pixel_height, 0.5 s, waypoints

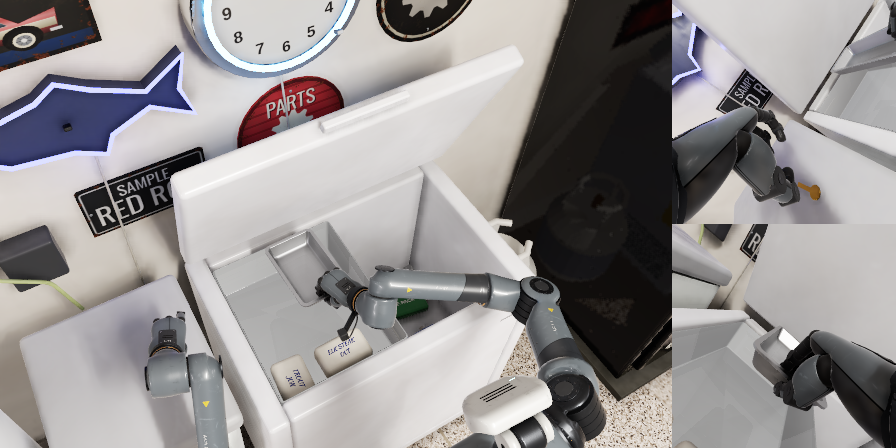R -22 1375 825, -25 92 30, -59 -39 71, 0, tips 17 36 122, 24 51 124, 6 49 123, -13 47 121. L -336 1240 621, -23 95 19, 12 23 -97, 24, tips 17 -18 108, 26 -74 109, 6 -44 75, -13 -40 66. Camera 1599, 0 80 61, 100 0 0

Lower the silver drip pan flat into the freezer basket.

R310318079473507479500t502526490i498475484m500488492r500496498 L227286500552506489501t500500500i500500500m500500500r500500500
